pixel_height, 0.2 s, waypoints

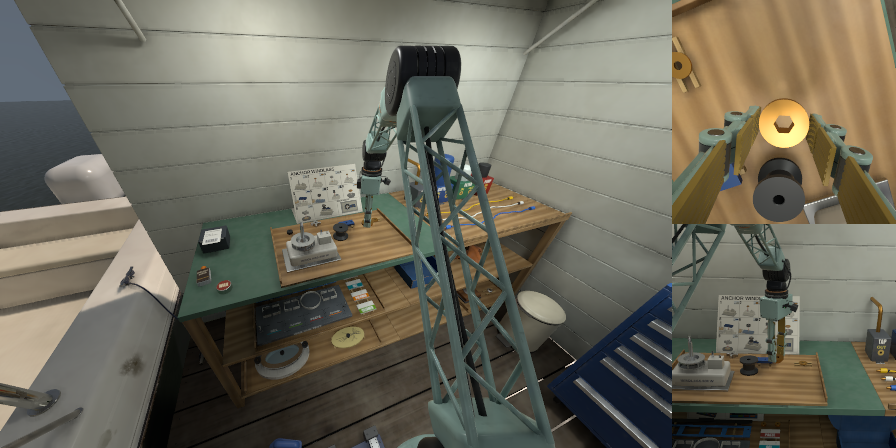R 157 595 943, 1 100 1, -16 1 -99, 57. Base. Camera 722, 0 55 83, 100 0 0

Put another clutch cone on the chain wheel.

R358216151498494500487 B500500500
